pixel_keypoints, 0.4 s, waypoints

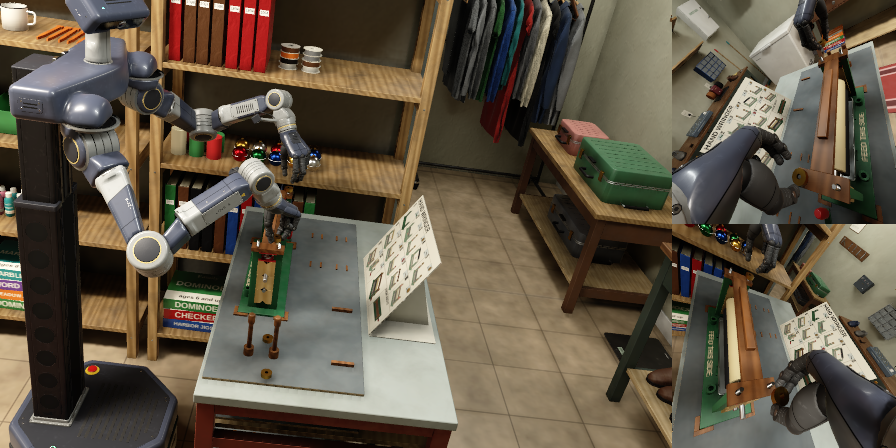R -156 32 1735, -14 88 46, 64 -27 72, 20, tips 15 28 124, 24 63 125, 6 63 125, -10 42 56, -22 41 51. L -143 -151 2062, -13 87 48, -63 -44 64, 35, tips 15 -21 124, 23 -72 125, 7 -72 125, -10 -40 66, -21 -39 60. Base. Camera 1114, 14 -88 -46

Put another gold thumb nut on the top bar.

R449453515442515518448511512t501513496i499492498m500495498r500500500l500500500 L457374500447421501460433498t500500500i500500500r500500500l500500500 B500500500
